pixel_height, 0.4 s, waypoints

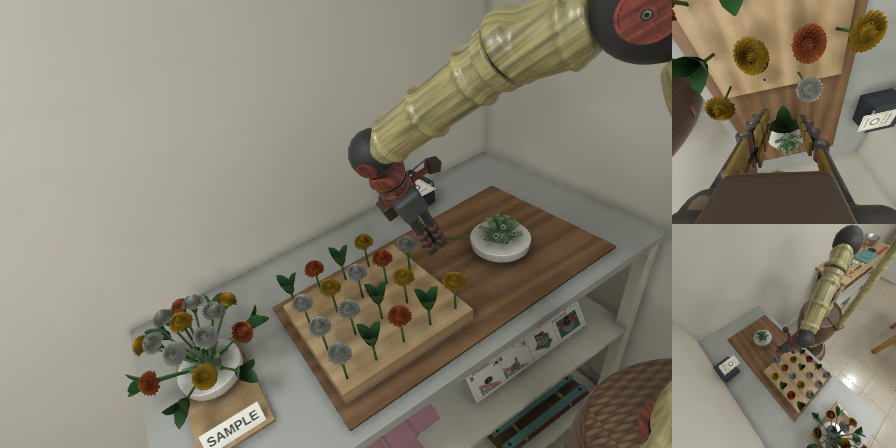R 77 589 708, 30 92 26, -39 -13 91, 45. Base. Camera 761, -12 59 80, 98 20 0

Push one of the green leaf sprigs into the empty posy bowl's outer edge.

R435244134494488481486 B501499500
